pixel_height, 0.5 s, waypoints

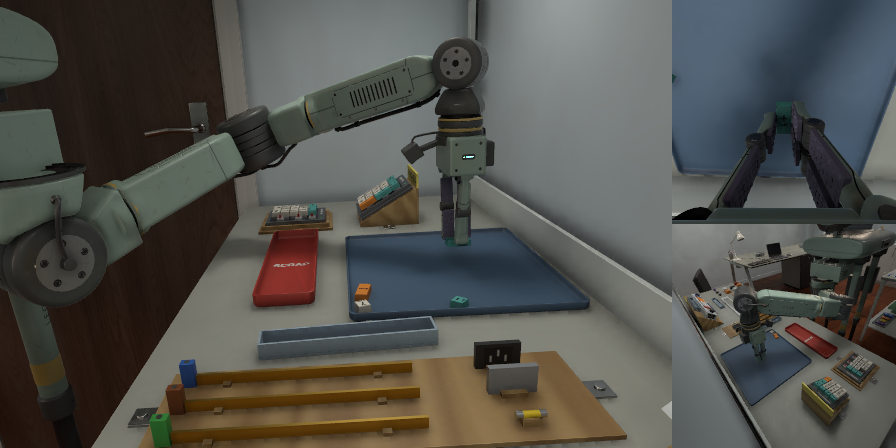R 177 231 698, 0 100 0, -4 0 100, 16. Base. Camera 288, -2 29 96, 100 6 0

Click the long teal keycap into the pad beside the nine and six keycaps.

R414216067500424500484 B500500500
